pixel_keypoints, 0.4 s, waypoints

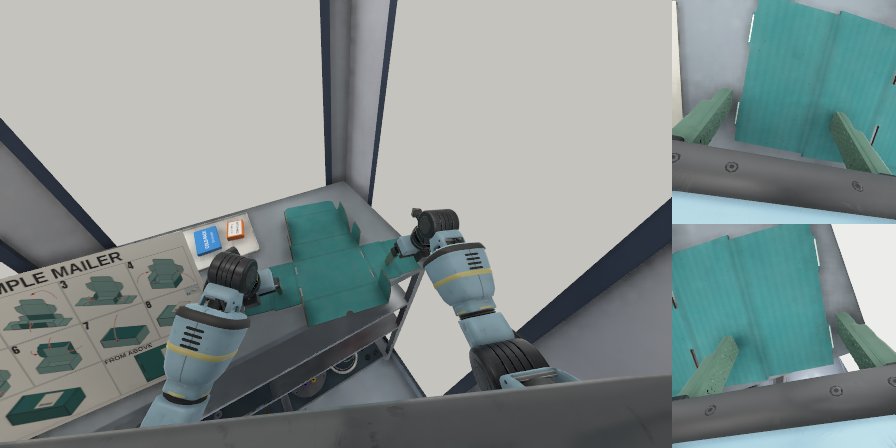R 213 107 746, -15 52 84, 95 -15 26, 100. L -208 197 648, -4 49 87, 95 -25 18, 100. Base. Head -5 42. Camera 598, 0 -74 -67

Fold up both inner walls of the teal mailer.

R580524500546556499580545500 L415587506448596505405615505
